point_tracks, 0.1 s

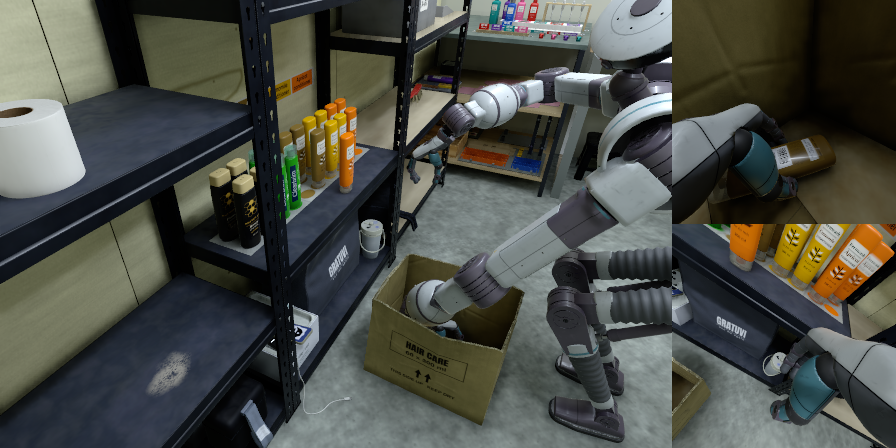R 336 -168 1623, 13 86 49, -87 -13 47, 51, tips 21 23 153, 29 94 154, 6 94 154. L 429 478 1634, 24 94 23, -82 33 -47, 56, tips 21 -21 153, 30 -98 155, 7 -98 154. Base. Camera 1339, 0 -83 -55
0: (423.6, 147.7, 1.564)
1: (433.9, 178.9, 1.606)
2: (415.6, 177.3, 1.639)
3: (0.021, 0.023, 0.153)
4: (0.029, 0.094, 0.154)
5: (0.006, 0.094, 0.154)
10: (443.0, 321.5, 1.606)
11: (441.8, 354.6, 1.616)
12: (455.8, 345.1, 1.652)
13: (0.021, -0.021, 0.153)
14: (0.030, -0.098, 0.155)
15: (0.007, -0.098, 0.154)
base: (0.000, 0.000, 0.000)

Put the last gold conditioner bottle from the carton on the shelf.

0: (423.6, 147.7, 1.564)
1: (433.9, 178.9, 1.606)
2: (415.5, 177.3, 1.640)
10: (442.8, 322.0, 1.606)
11: (442.9, 354.2, 1.619)
12: (454.2, 346.6, 1.648)
13: (0.024, -0.055, 0.145)
14: (0.030, -0.072, 0.150)
15: (0.007, -0.084, 0.152)
